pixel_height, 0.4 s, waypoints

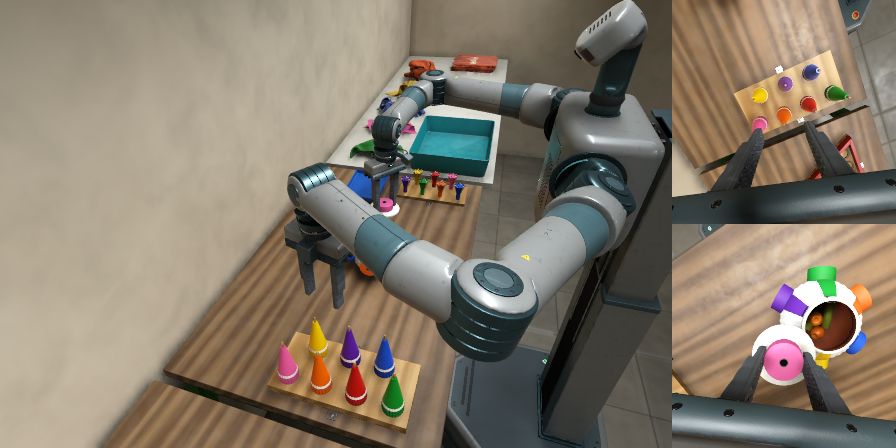R 117 743 1113, 0 100 0, -85 0 -53, 54. L -59 621 606, 0 100 0, 82 0 -58, 62. Base. Camera 930, -3 59 81, 100 5 0

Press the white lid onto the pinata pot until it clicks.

R376216191499484500497 L323293309 B500500500
